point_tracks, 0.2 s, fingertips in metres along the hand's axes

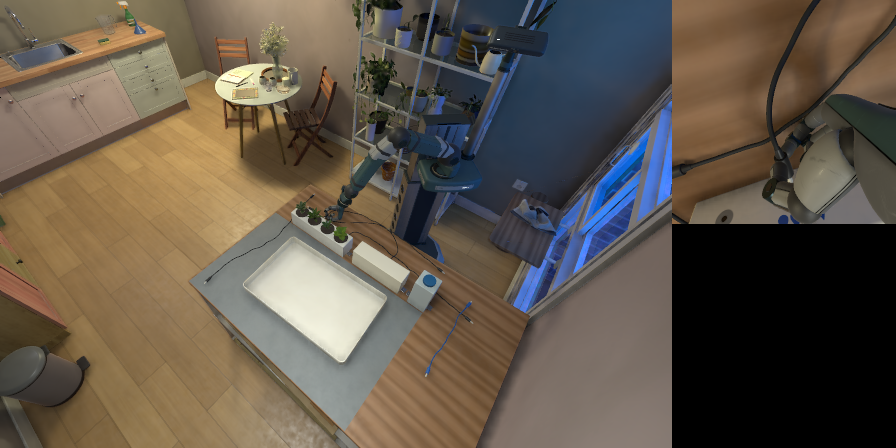R -60 -44 1714, -90 23 36, 39 77 50, 3, tips 18 34 106, 19 58 108, 6 45 64. Base. Camera 2159, 2 -63 -77
0: (343.9, 210.1, 1.670)
1: (323.6, 213.7, 1.708)
2: (325.3, 216.8, 1.719)
3 thumb: (0.018, 0.034, 0.106)
4 index: (0.019, 0.058, 0.108)
5 middle: (0.006, 0.045, 0.064)
base: (0.000, 0.000, 0.000)

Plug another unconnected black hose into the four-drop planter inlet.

0: (343.7, 210.1, 1.671)
1: (323.5, 213.9, 1.708)
2: (324.9, 216.7, 1.719)
3 thumb: (0.018, 0.036, 0.105)
4 index: (0.019, 0.054, 0.106)
5 middle: (0.006, 0.045, 0.063)
